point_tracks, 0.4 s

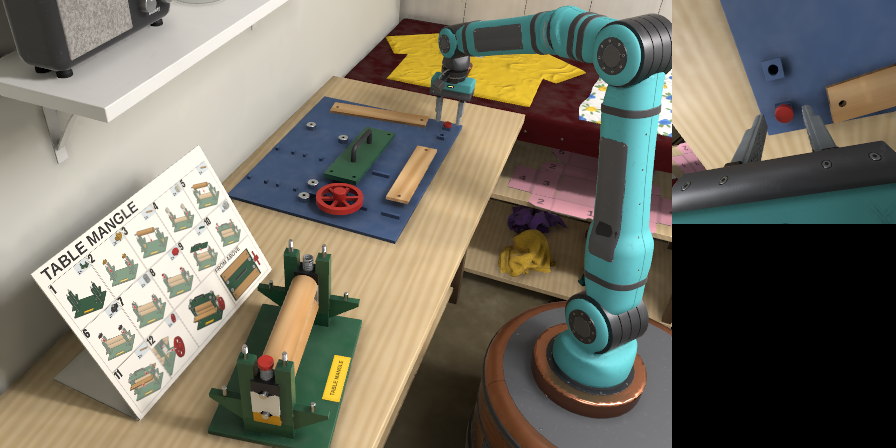R 311 -292 1844, -1 79 61, -92 -25 31, 46. Base. Camera 934, 1 -79 -61
0: (452.7, 77.2, 1.771)
1: (459.1, 119.8, 1.833)
2: (436.1, 115.0, 1.854)
base: (0.000, 0.000, 0.000)

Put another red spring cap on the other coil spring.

0: (452.0, 80.9, 1.777)
1: (458.4, 123.2, 1.840)
2: (435.5, 118.3, 1.860)
